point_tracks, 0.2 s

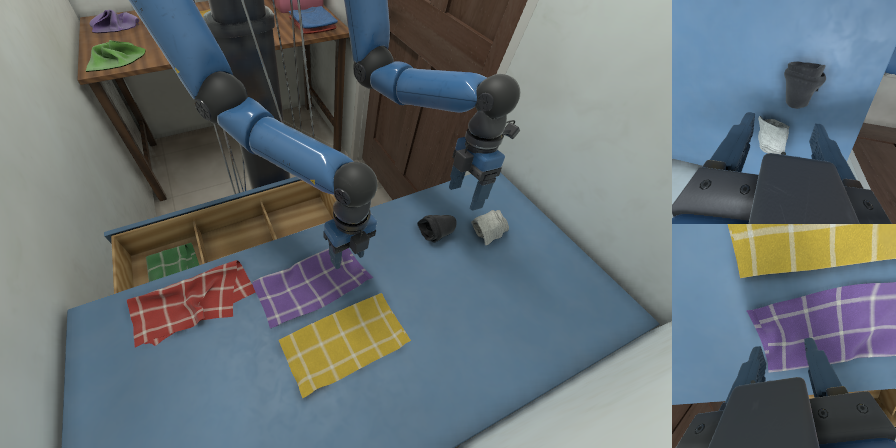R 25 70 728, -3 61 79, -87 38 -32, 50. L 297 -69 751, 3 72 69, -34 -64 69, 70. Base. Camera 1444, 2 -61 -79
0: (349.9, 221.4, 0.632)
1: (359.7, 248.2, 0.739)
2: (332.7, 261.1, 0.717)
10: (479.8, 146.0, 0.668)
11: (453.7, 181.6, 0.782)
12: (477.6, 204.4, 0.720)
base: (0.000, 0.000, 0.000)

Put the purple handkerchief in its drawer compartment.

0: (350.0, 222.9, 0.638)
1: (359.8, 249.3, 0.745)
2: (332.9, 262.1, 0.722)
